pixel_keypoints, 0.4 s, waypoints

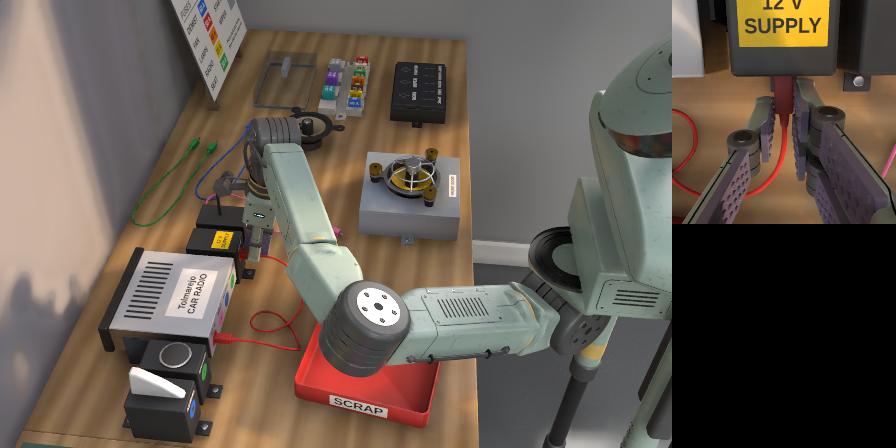R -142 45 1301, -19 72 67, 13 -66 74, 12. Base. Camera 960, 0 -75 -66

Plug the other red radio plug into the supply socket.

R428462500417549496422523504 B500500500
